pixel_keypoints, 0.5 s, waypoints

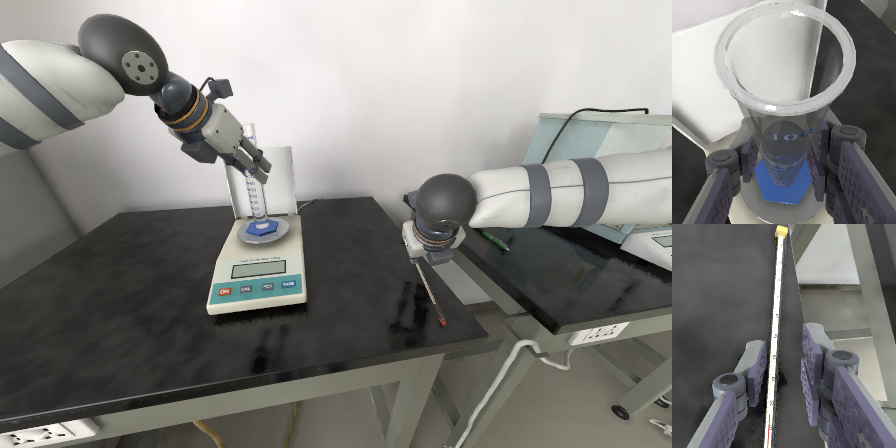R 186 67 481, 23 41 88, 96 -26 -12, 25. L -168 -110 452, 23 28 93, 95 15 -28, 32. Camera 341, 0 -88 -48

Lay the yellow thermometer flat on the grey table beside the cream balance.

R587523542572556531593548528 L372358500426419502407416498
